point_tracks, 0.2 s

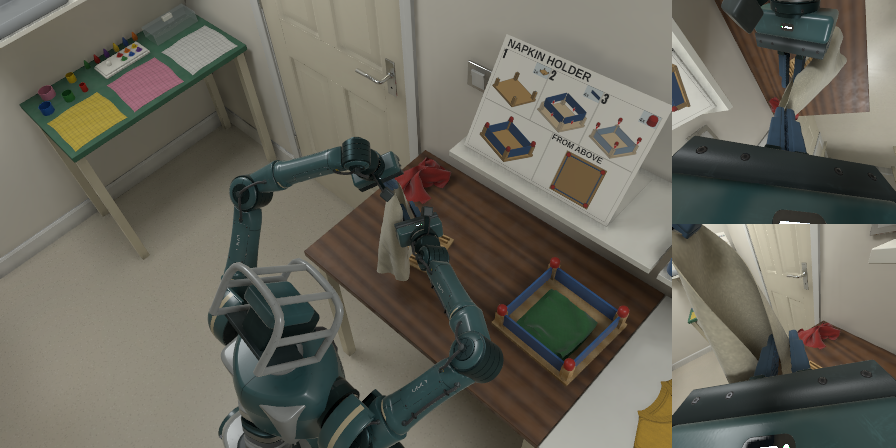R 189 -43 1622, -20 -60 78, 96 -28 3, 16. L 138 -97 1519, 45 26 85, -86 37 34, 2. Base. Camera 2369, -14 -61 -78
0: (420.7, 234.8, 1.529)
1: (400.2, 208.7, 1.622)
2: (413.1, 204.9, 1.623)
10: (371.5, 167.3, 1.416)
11: (387.0, 185.6, 1.523)
12: (395.0, 182.1, 1.515)
base: (0.000, 0.000, 0.000)

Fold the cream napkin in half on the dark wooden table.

0: (420.8, 238.3, 1.538)
1: (400.9, 211.7, 1.630)
2: (412.9, 208.2, 1.631)
10: (371.6, 167.4, 1.416)
11: (387.4, 185.4, 1.522)
12: (394.7, 182.3, 1.515)
